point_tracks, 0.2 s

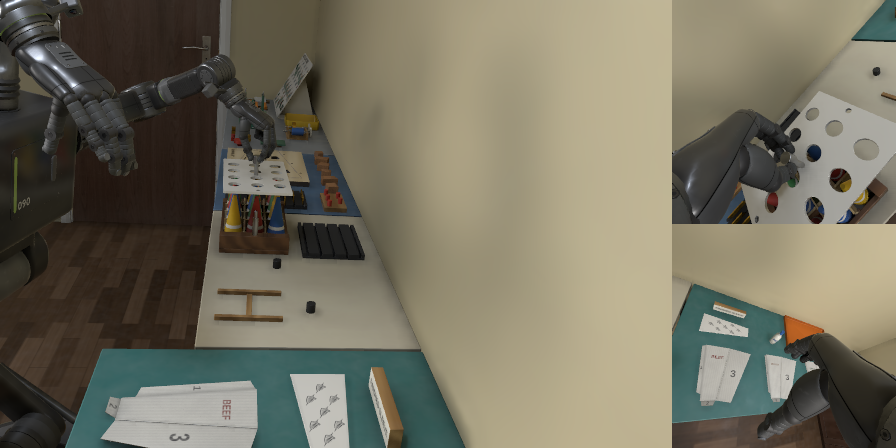R -313 -89 785, -10 92 38, 94 21 -26, 96, tips 15 -12 123, 21 106 124, 4 106 125, -13 107 122, -28 104 102. L -195 -168 1535, -4 93 37, -99 -10 14, 10, tips 15 -32 124, 23 -57 125, 6 -57 125, -10 -43 56, -22 -42 51. Base. Camera 680, 10 -92 -38
0: (82.2, 55.7, 0.740)
1: (49.9, 144.5, 0.801)
2: (126.6, 160.9, 0.770)
3: (0.015, -0.012, 0.123)
4: (0.021, 0.106, 0.124)
5: (0.004, 0.106, 0.125)
6: (-0.013, 0.107, 0.122)
7: (-0.028, 0.104, 0.102)
10: (255.9, 106.8, 1.491)
11: (250.3, 154.7, 1.537)
12: (262.0, 155.7, 1.532)
13: (0.015, -0.032, 0.124)
14: (0.023, -0.057, 0.125)
15: (0.006, -0.057, 0.125)
16: (-0.010, -0.043, 0.056)
17: (-0.022, -0.042, 0.051)
base: (0.000, 0.000, 0.000)

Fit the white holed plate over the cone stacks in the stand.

0: (82.2, 55.6, 0.740)
1: (49.8, 144.4, 0.801)
2: (126.5, 160.8, 0.770)
10: (256.3, 104.1, 1.535)
11: (252.7, 150.8, 1.581)
12: (260.3, 151.5, 1.579)
13: (0.016, -0.047, 0.119)
14: (0.022, -0.049, 0.122)
15: (0.006, -0.050, 0.122)
17: (-0.021, -0.041, 0.051)
